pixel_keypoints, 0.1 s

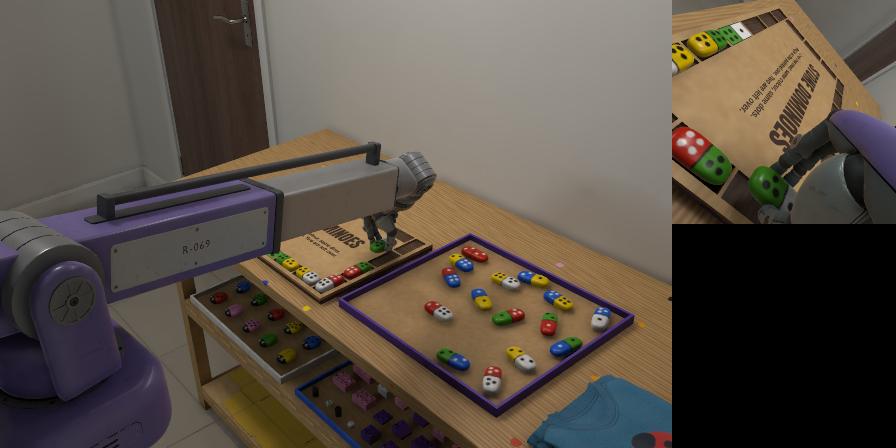R 95 38 1597, 15 82 55, -61 -36 71, 24, tips 15 27 122, 24 67 123, 7 66 123, -8 29 64, -17 31 56. Base. Camera 883, -6 -87 -49

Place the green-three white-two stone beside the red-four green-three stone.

R537455501549531504539523497t501511496i499495498m500493498r500500499l500500500
